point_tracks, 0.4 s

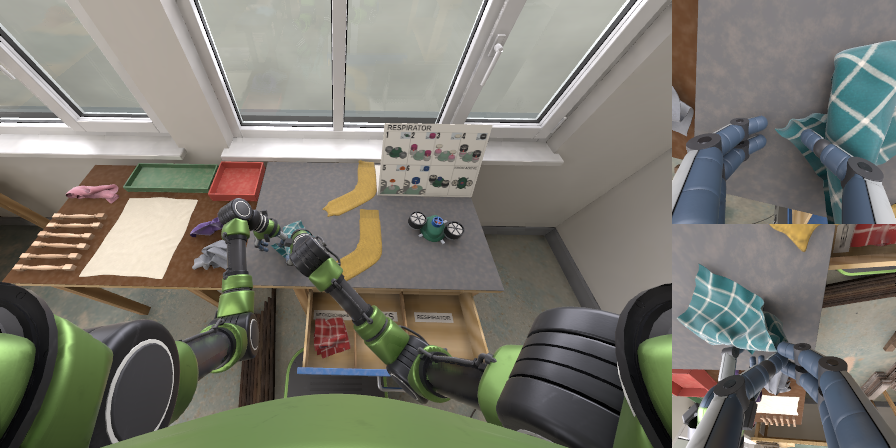R -146 108 790, -38 42 83, -1 89 -45, 0, tips 0 -4 146, 12 2 147, -12 2 147. L -240 82 913, -4 55 84, 98 -12 12, 36, tips 0 27 145, 12 -26 147, -12 -27 147. Base. Head 0 57. Camera 1601, 0 -54 -84
0: (300.2, 243.2, 0.691)
1: (291.1, 252.9, 0.794)
2: (290.5, 258.7, 0.785)
3: (0.000, -0.004, 0.146)
4: (0.012, 0.002, 0.147)
5: (-0.012, 0.002, 0.147)
10: (265.6, 227.8, 0.813)
11: (279.6, 243.5, 0.916)
12: (264.6, 245.5, 0.910)
13: (0.000, 0.027, 0.145)
14: (0.012, -0.026, 0.147)
15: (-0.012, -0.027, 0.147)
base: (0.000, 0.000, 0.000)
head: (0.002, 0.999)

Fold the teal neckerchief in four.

0: (300.1, 243.4, 0.691)
1: (291.0, 253.1, 0.794)
2: (290.5, 258.9, 0.785)
3: (0.000, 0.023, 0.129)
4: (0.012, -0.020, 0.135)
5: (-0.012, -0.020, 0.134)
10: (266.4, 228.6, 0.816)
11: (280.3, 244.1, 0.920)
12: (265.4, 246.1, 0.913)
13: (0.000, 0.027, 0.146)
